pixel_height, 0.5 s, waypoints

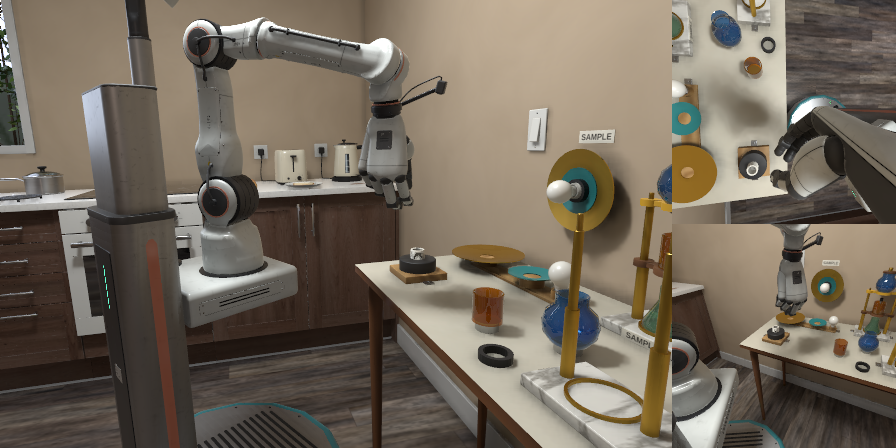R 163 115 979, 30 67 68, -27 74 -61, 24, tips 21 43 177, 33 89 178, 9 89 178, -14 57 94, -31 56 85. Base. Camera 366, -1 19 98, 100 3 0

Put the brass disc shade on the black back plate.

R405222176500500500500t500500500i500500500m500500500r500500501l500500501 B500500500
